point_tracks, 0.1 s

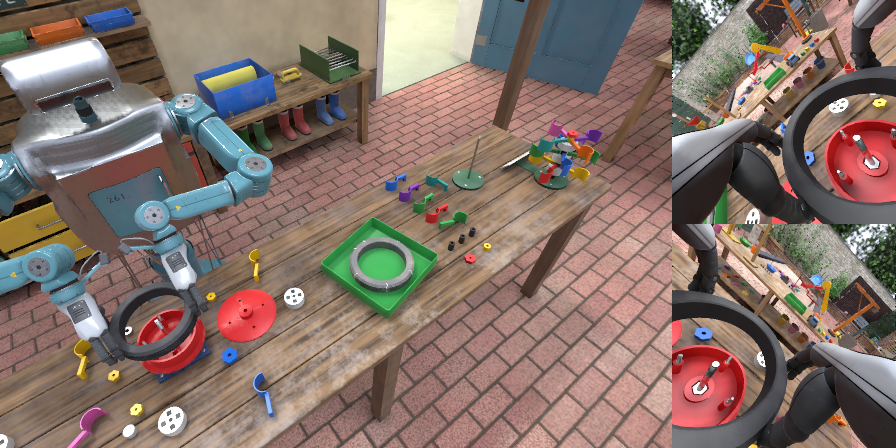R -511 268 842, 4 69 72, 55 58 -59, 79, tips 11 0 124, 22 95 125, 7 94 125. L -356 181 913, 6 69 72, -62 -54 57, 80, tips 15 1 124, 24 -94 125, 6 -94 125. Base. Camera 946, -4 -69 -72
0: (83.7, 313.0, 0.755)
1: (107.8, 323.8, 0.871)
2: (116.2, 357.3, 0.812)
3: (0.011, 0.000, 0.124)
4: (0.022, 0.095, 0.125)
5: (0.007, 0.094, 0.125)
10: (173.8, 266.5, 0.826)
11: (184.2, 282.9, 0.941)
12: (200.0, 309.3, 0.884)
13: (0.015, 0.001, 0.124)
14: (0.024, -0.094, 0.125)
15: (0.006, -0.094, 0.125)
base: (0.000, 0.000, 0.000)

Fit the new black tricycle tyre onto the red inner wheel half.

0: (92.9, 319.4, 0.783)
1: (114.8, 328.9, 0.899)
2: (123.8, 361.3, 0.841)
3: (0.015, 0.001, 0.124)
4: (0.024, 0.094, 0.126)
10: (176.9, 275.2, 0.852)
11: (187.5, 291.9, 0.962)
12: (200.7, 314.3, 0.914)
13: (0.022, -0.004, 0.125)
14: (0.024, -0.092, 0.126)
